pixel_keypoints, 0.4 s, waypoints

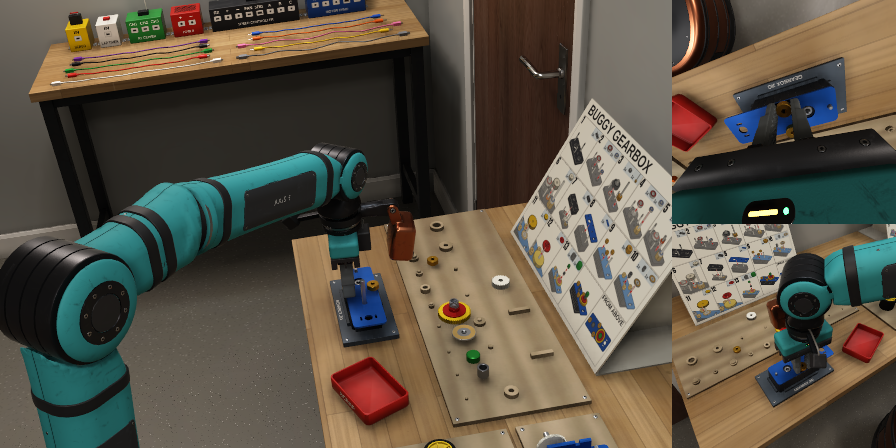R 22 106 1464, 10 84 53, -4 -53 85, 20. Camera 928, -10 -84 -53

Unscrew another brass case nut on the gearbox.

R505503500516592508507588492
